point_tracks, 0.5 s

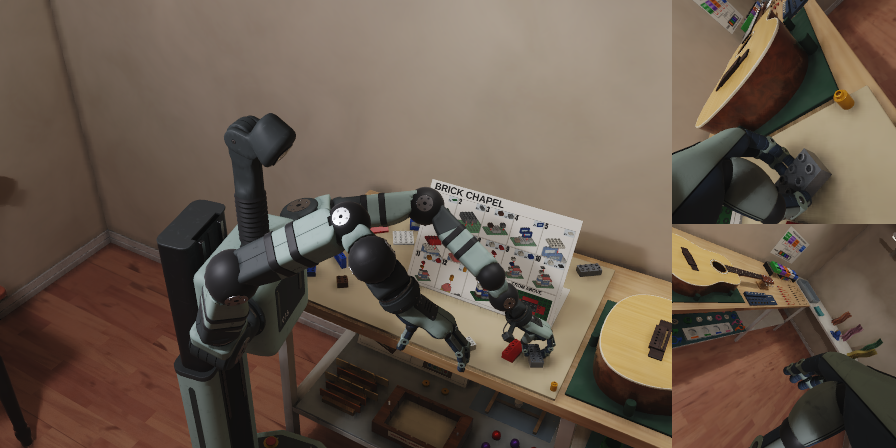R 153 203 1137, 2 82 58, 96 15 -24, 81, tips 13 -10 103, 18 89 104, 3 90 105, -11 90 102. L 499 322 1778, 2 81 58, -100 1 3, 26, tips 13 -20 104, 20 -59 105, 5 -59 105, -9 -34 55. Base. Camera 1335, -2 -81 -58
0: (435.3, 293.0, 1.068)
1: (399.9, 344.0, 1.150)
2: (462.2, 356.1, 1.125)
3: (0.013, -0.010, 0.103)
4: (0.018, 0.089, 0.104)
5: (0.003, 0.090, 0.105)
6: (-0.011, 0.090, 0.102)
10: (541.3, 316.3, 1.708)
11: (524.9, 351.6, 1.778)
12: (543.6, 351.6, 1.777)
13: (0.013, -0.020, 0.104)
14: (0.020, -0.059, 0.105)
15: (0.005, -0.059, 0.105)
16: (-0.009, -0.034, 0.055)
base: (0.000, 0.000, 0.000)

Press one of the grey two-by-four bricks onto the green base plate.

0: (435.4, 292.9, 1.068)
1: (399.9, 343.8, 1.150)
2: (462.2, 356.0, 1.125)
10: (542.3, 311.1, 1.699)
11: (529.0, 346.8, 1.769)
12: (541.4, 346.8, 1.768)
13: (0.017, -0.054, 0.090)
14: (0.017, -0.040, 0.099)
15: (0.005, -0.042, 0.098)
16: (-0.009, -0.034, 0.051)
